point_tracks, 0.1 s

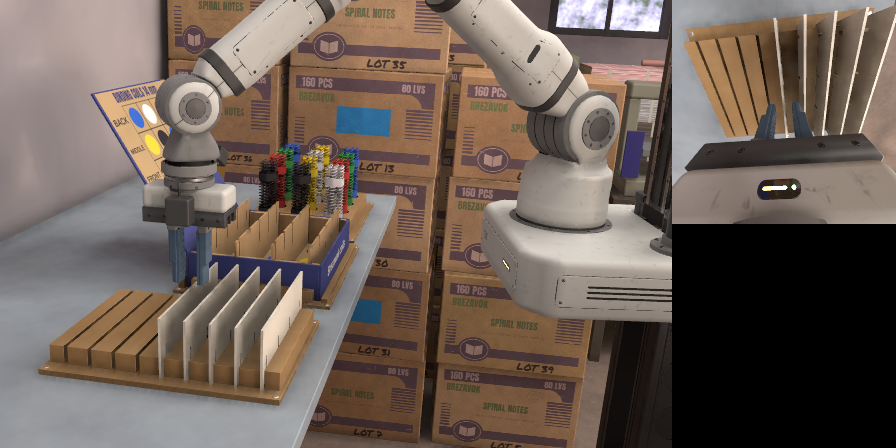R -193 66 977, -4 96 28, 98 9 -16, 22. Base. Camera 447, 4 -96 -28
0: (188.5, 184.4, 0.944)
1: (174.7, 270.8, 0.981)
2: (205.1, 273.9, 0.974)
base: (0.000, 0.000, 0.000)

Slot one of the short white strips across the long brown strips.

0: (188.7, 202.7, 0.951)
1: (174.9, 287.8, 0.987)
2: (205.1, 291.1, 0.981)
